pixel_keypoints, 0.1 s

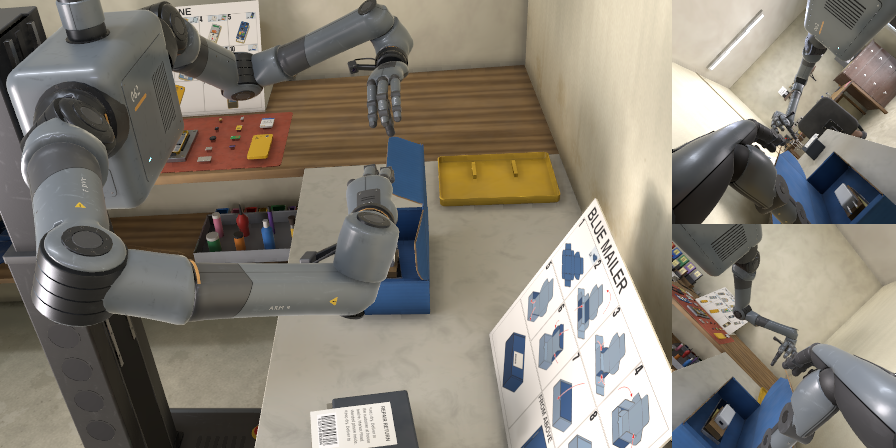R 57 -10 1180, 23 31 92, -10 -94 34, 96, tips 17 -13 122, 29 105 124, 6 107 125, -18 107 121. L 94 -189 1450, 10 99 -8, 25 5 97, 96, tips 17 13 121, 29 -104 124, 6 -107 125, -18 -107 121. Base. Camera 1686, -10 -83 -55

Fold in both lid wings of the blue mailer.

R529450500554536501534435500t500500500i500500500m500500500r500500500 L547260499564359494545342497t500500501i500498499m500501500r500499500 B500500500
